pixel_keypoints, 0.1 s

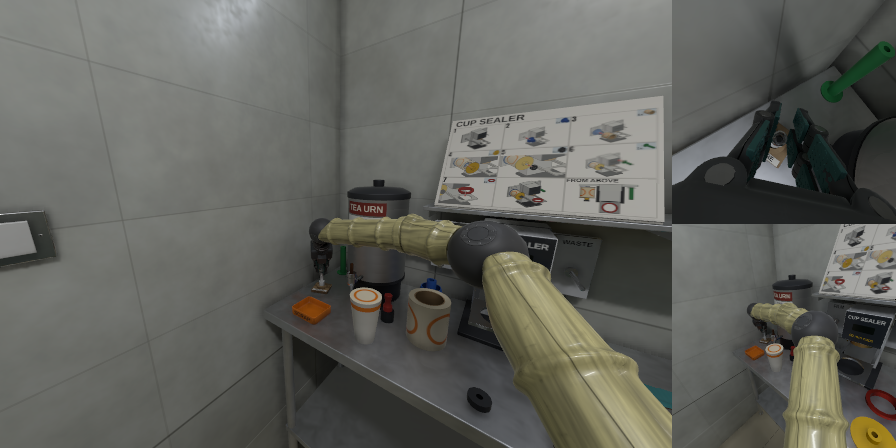R -62 170 934, -6 64 77, 99 -3 10, 19. Base. Camera 477, 0 -98 -22

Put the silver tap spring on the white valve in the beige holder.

R485538501482562502488561501 B500500500
